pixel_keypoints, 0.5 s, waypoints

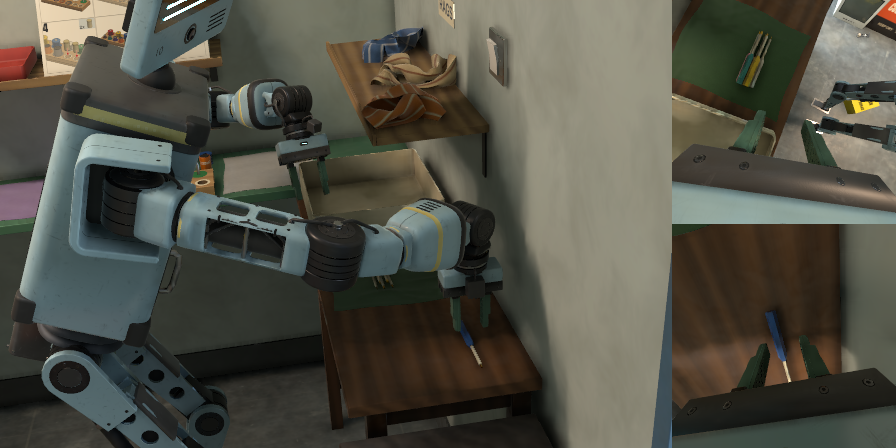R 255 184 1716, 8 89 45, 99 -13 9, 42. L -53 -71 2018, 22 97 -3, -95 21 -23, 51. Base. Camera 994, -8 -89 -45

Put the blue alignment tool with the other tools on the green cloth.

R628568502615653502643647502 L464373500 B500500500
